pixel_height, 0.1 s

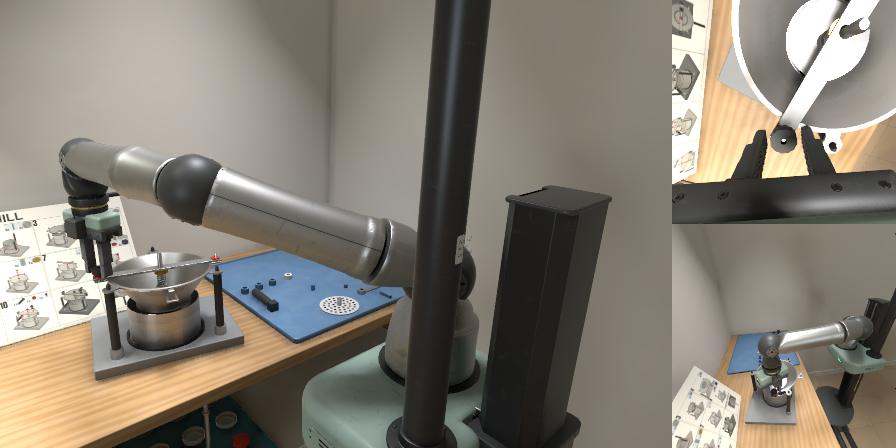R -473 367 855, 0 100 0, 89 0 -45, 37. Base. Camera 567, 1 29 96, 100 -2 0

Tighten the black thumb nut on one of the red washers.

R098267201500446500500 B500500500
